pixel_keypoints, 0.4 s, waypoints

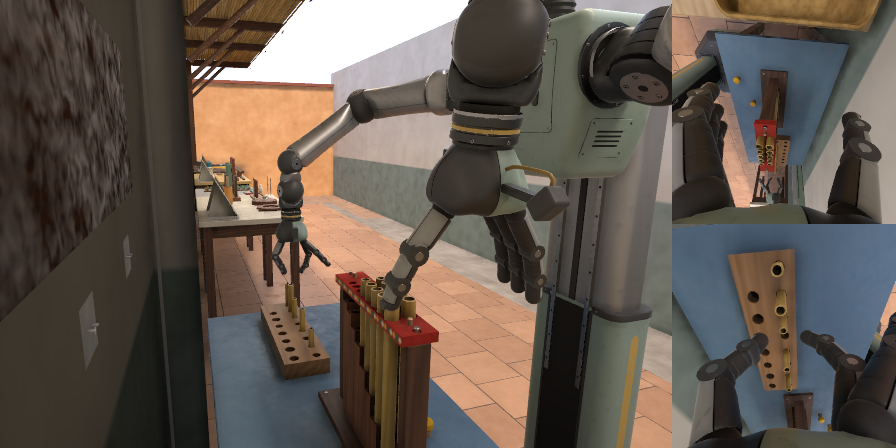R -129 132 1306, 1 98 18, 95 -6 30, 35, tips 0 -27 145, 23 102 129, 0 26 147, -23 102 129. L 126 64 448, -4 93 35, -95 7 -30, 126, tips 0 76 145, 23 -74 147, 0 -74 147, -23 -74 147. Base. Camera 567, 0 -98 -20

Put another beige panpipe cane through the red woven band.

R454519516445578516463575516t500500500i500500500m500500500r500500500 L640422499 B500500500
